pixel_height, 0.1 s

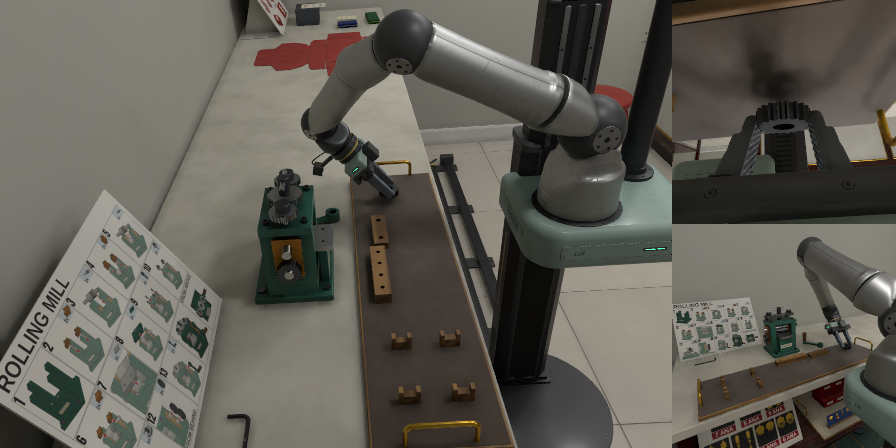R 76 673 1136, 66 75 -3, 4 0 100, 42. Base. Camera 718, -4 56 83, 100 7 0

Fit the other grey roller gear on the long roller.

R382188066502514513490 B500500500
